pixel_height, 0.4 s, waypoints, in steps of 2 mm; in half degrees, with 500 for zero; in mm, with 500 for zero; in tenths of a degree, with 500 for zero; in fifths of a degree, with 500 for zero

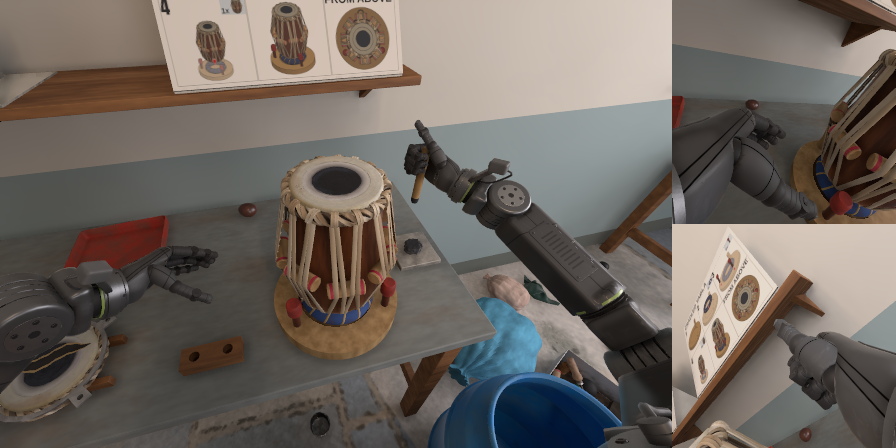R 114 268 474, -99 -11 -2, 0 -15 99, 0, tips 56 79 67, 19 37 49, 4 34 45, -10 32 45, -25 39 51. L -206 371 277, 79 59 16, 24 -6 -97, 76, tips 13 5 104, 17 -83 106, 3 -83 105, -11 -84 102, -23 -84 88. Base. Head -14 43. Camera 1290, 0 68 73, 100 0 0

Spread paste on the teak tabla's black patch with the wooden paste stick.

R401191459500519500500t498501500i500501498m500502499r500502498l500500500 L207274459t500500500i500499500m500500500r500500500l500500500 B500500500
